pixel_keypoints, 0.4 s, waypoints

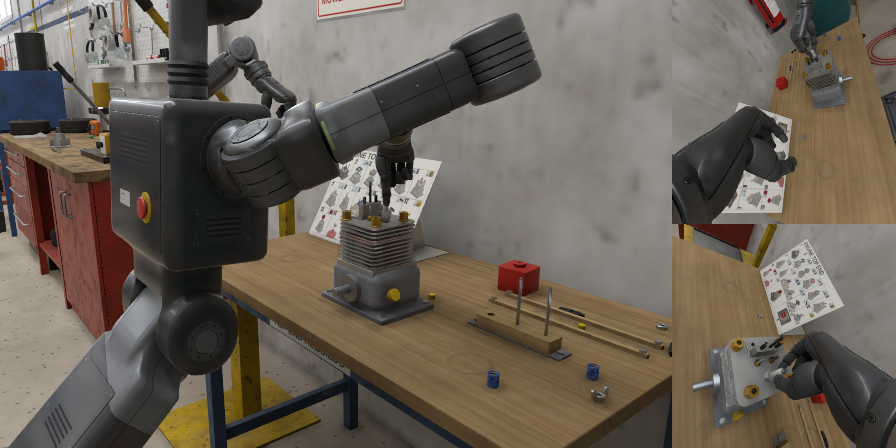R 104 -54 1169, 1 97 24, 8 -24 97, 1, tips 15 36 124, 16 60 125, 7 43 74, -10 40 66, -21 39 59. L -146 -239 1447, 1 97 24, -92 -9 38, 15, tips 15 -26 124, 15 -68 125, 7 -43 74, -10 -40 66, -22 -39 60. Base. Camera 1233, -1 -97 -24

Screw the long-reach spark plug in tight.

R550374500546461504550460496t502520493i504479492m500500495r500500495l501500497 L441288500436360501450360498t500500500i500499500m500500500r500500500l500500500 B500500500
